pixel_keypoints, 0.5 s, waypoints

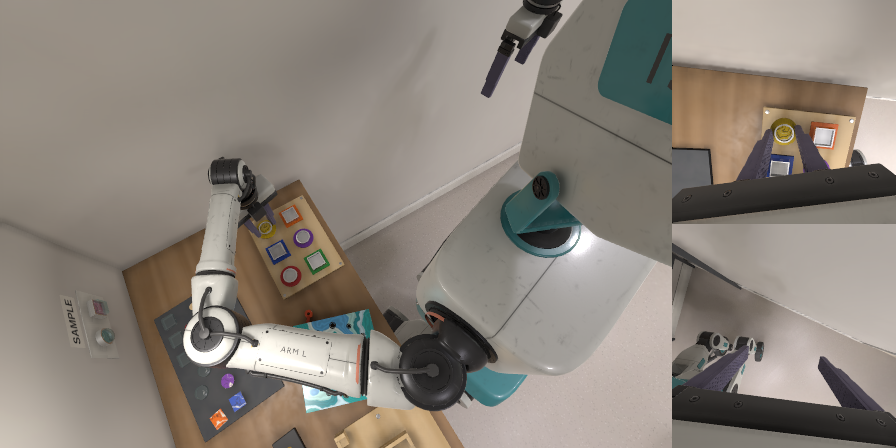R 399 -354 788, 6 39 92, 70 -68 24, 128. L -190 5 883, 6 39 92, 71 -66 23, 40. Base. Camera 835, -6 -39 -92

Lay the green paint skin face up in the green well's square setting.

R691204500 L410468470434486475415513472 B500500500
